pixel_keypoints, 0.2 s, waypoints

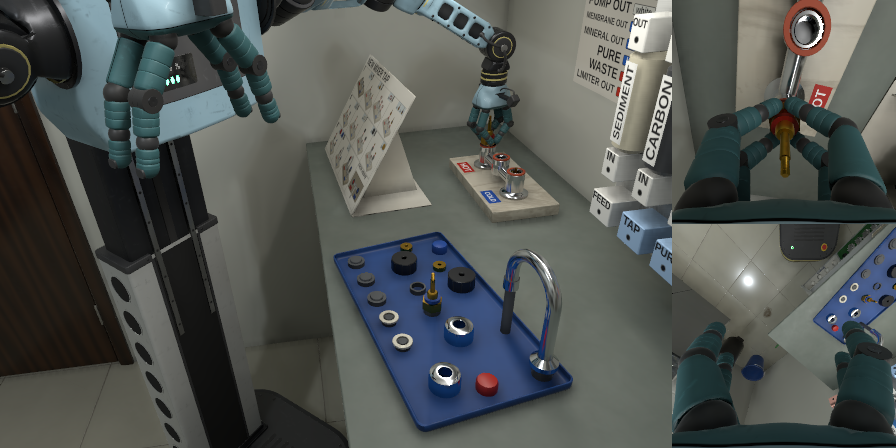R -115 -81 430, 7 86 51, 61 -44 66, 112, tips 19 -66 131, 19 66 131, -19 66 131, -19 -66 131. L 376 -214 1251, 7 86 51, -94 23 -25, 1, tips 20 8 128, 19 -9 129, -19 -7 129, -19 9 129. Base. Camera 586, -7 -86 -51

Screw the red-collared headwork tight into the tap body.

R330131499297397500419323500 L655297499644372498657367501t499512503i500489502m500487502r500511502 B500500500
